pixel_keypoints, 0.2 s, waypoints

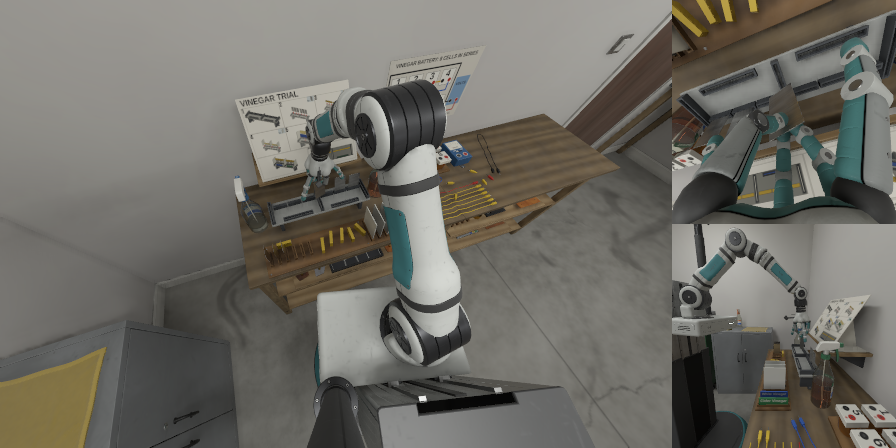R -67 -167 892, -8 44 90, -59 -75 31, 0, tips 0 -5 145, 92 -30 144, 6 7 148, -6 7 147, -91 -29 144. Base. Head -5 58. Camera 892, 0 -53 -85

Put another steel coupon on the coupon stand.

R488396526489429525487423526t500510493i497501501m491489491r509490492l502501501
